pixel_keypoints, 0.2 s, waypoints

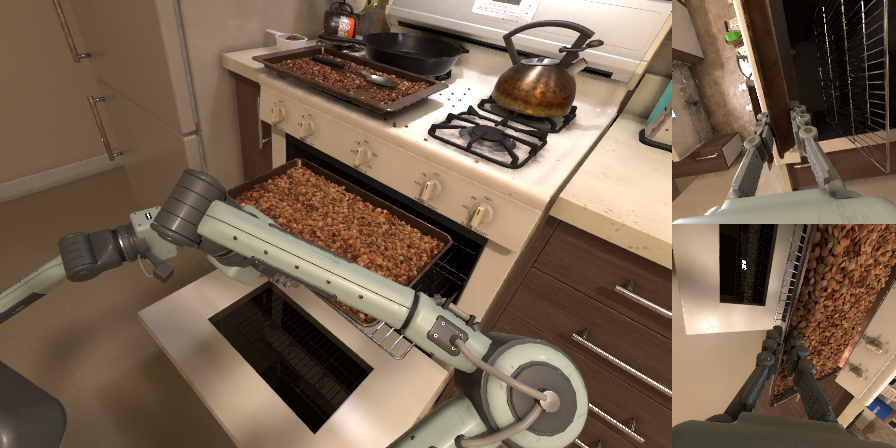R -67 79 558, 31 39 87, 58 -80 15, 8. L -201 -20 673, 82 -29 49, -9 77 63, 18. Camera 1220, 9 -77 -63

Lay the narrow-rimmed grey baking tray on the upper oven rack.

R417538497453580499460564497 L329512501395489492394476508
